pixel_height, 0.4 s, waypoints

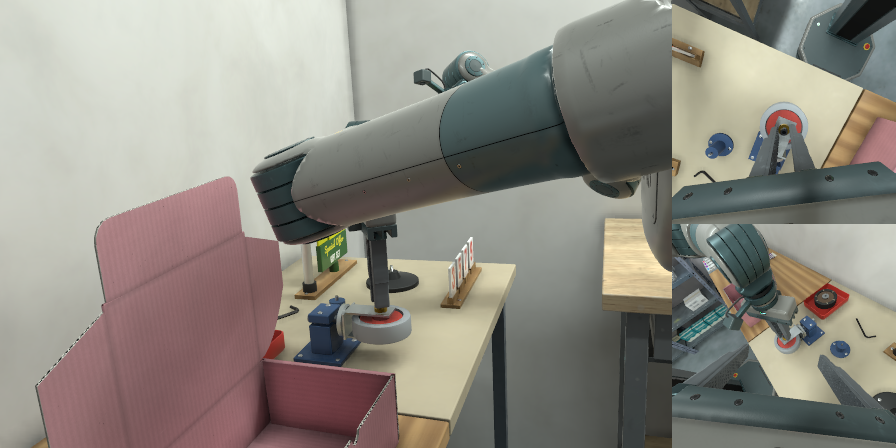R 130 232 1109, -44 74 -51, -40 34 85, 128. L 42 383 1006, 0 100 0, 14 0 -99, 20. Base. Camera 494, -2 24 97, 100 8 0

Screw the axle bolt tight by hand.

R419191263500500500501 L379296111500448500500 B500500500
